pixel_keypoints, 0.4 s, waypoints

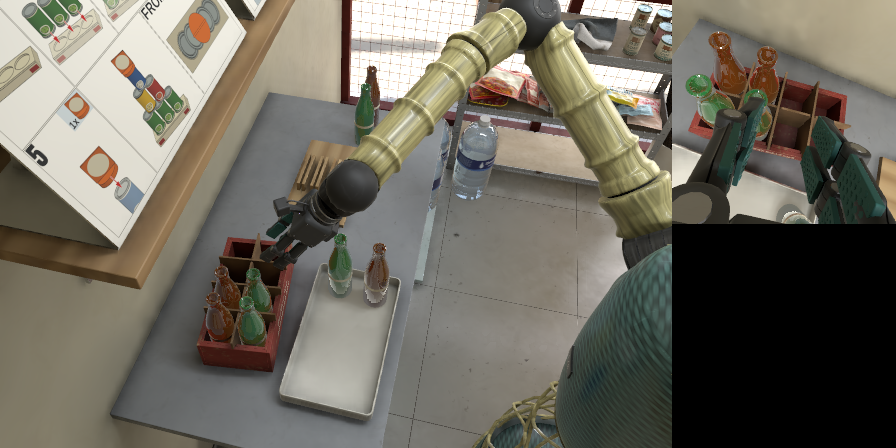R -109 43 1149, -59 45 67, 14 -76 63, 46. Camera 1167, 0 -63 -77

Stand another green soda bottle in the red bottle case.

R520468529481529529487491528
